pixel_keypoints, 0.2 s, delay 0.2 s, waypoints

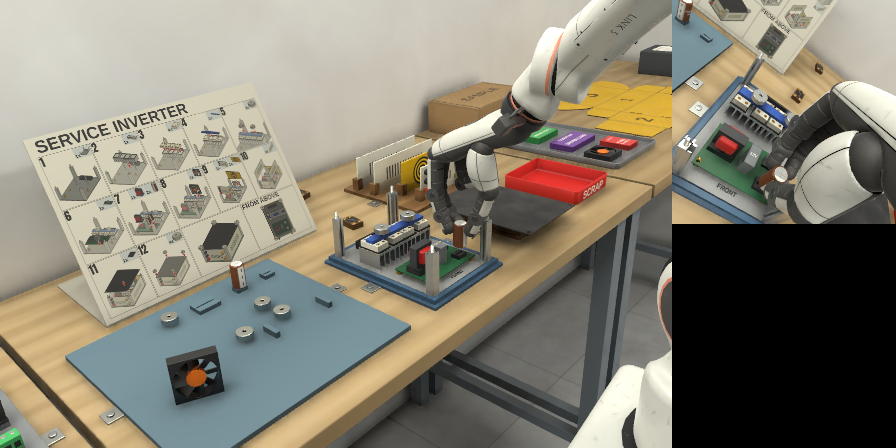R 194 -3 1013, 4 90 44, -70 -29 65, 11, tips 21 47 176, 34 80 178, 9 79 177, -14 61 79, -31 59 72. Base. Camera 512, -7 -90 -42

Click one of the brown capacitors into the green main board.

R622387508625499506615494499t501521493i497487495m499490495r500500500l501500501 B500500500
